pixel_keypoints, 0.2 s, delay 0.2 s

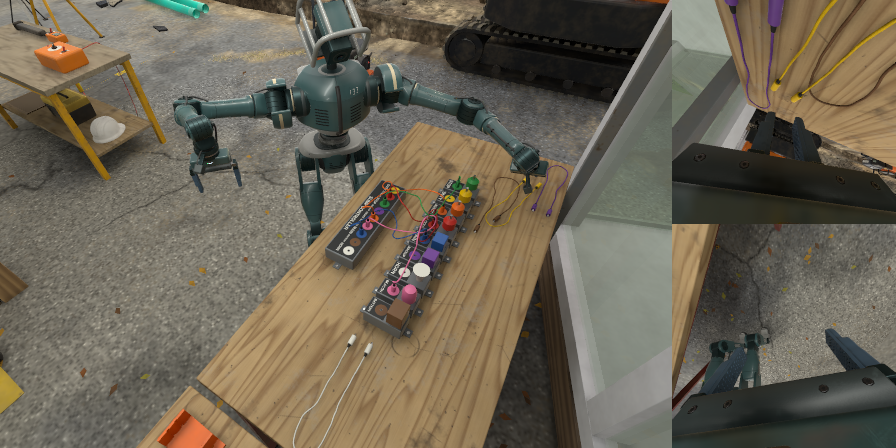R -368 -124 1153, 4 67 74, -98 18 -10, 110. L 716 -187 1329, 53 9 84, -81 -23 54, 25. Base. Camera 988, -4 -67 -74

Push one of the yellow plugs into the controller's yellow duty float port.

R373395500 L681423528679424524691432526 B500500500
